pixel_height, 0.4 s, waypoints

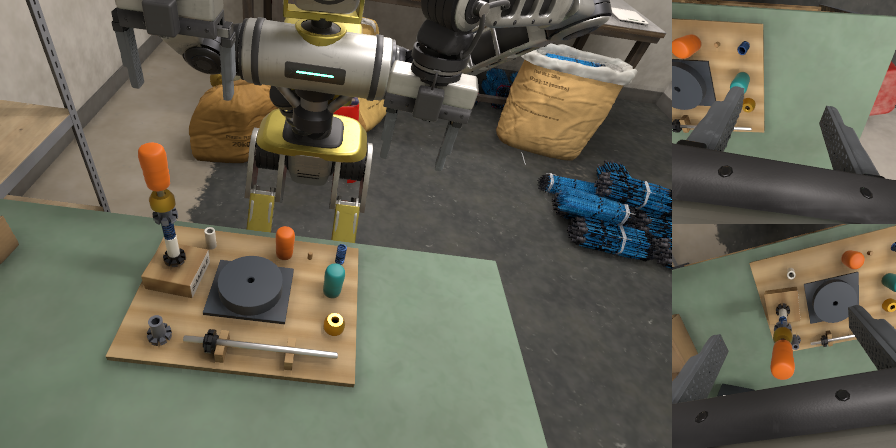R -171 285 534, 0 100 0, 100 0 -5, 110. L 155 347 513, 0 100 -5, 97 -2 -23, 70. Base. Camera 607, 8 70 71, 99 -12 0

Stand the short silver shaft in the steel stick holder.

R125073322500500500500 L367211201483554503454 B500500500
